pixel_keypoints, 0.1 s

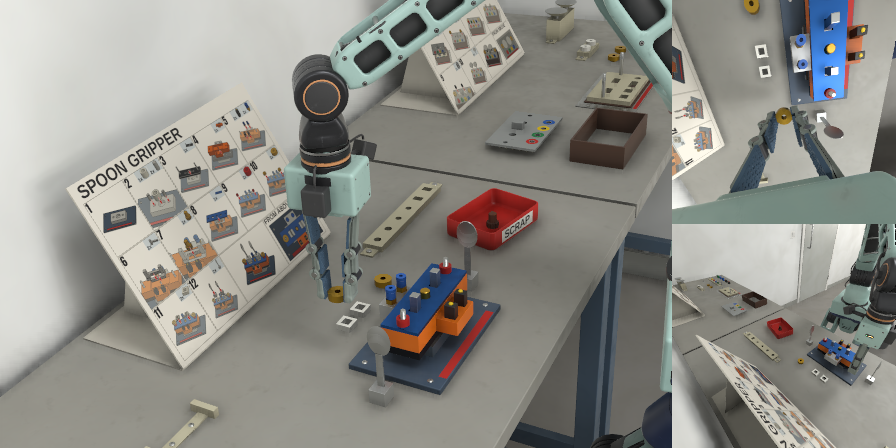R 1 80 1276, 7 87 48, 92 12 -36, 25. Base. Camera 814, -8 -87 -48

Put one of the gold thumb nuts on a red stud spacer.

R523464486516584481543581492 B500500500
